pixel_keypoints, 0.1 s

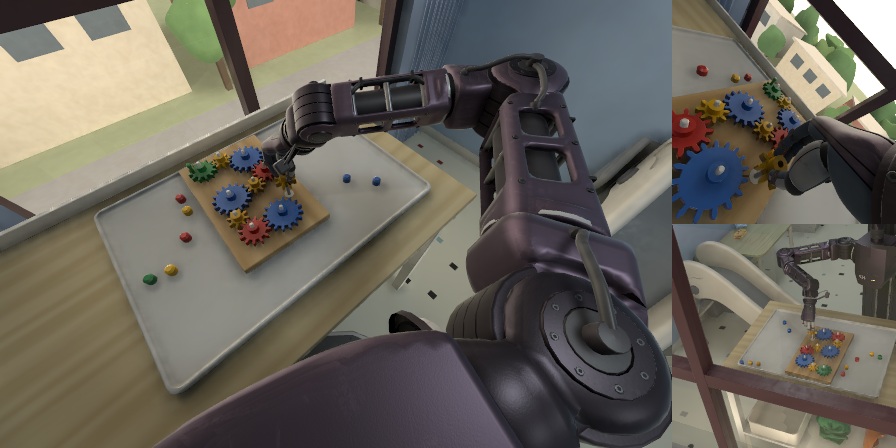R -111 -106 528, 0 52 86, -79 -52 32, 15, tips 13 25 104, 20 52 105, 5 53 105, -8 36 47, -18 35 43. Base. Camera 495, 0 -52 -86

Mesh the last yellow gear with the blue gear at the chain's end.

R435358516451432517444425508t501510497i499495498m500495498r500500500l501499501 B500500500
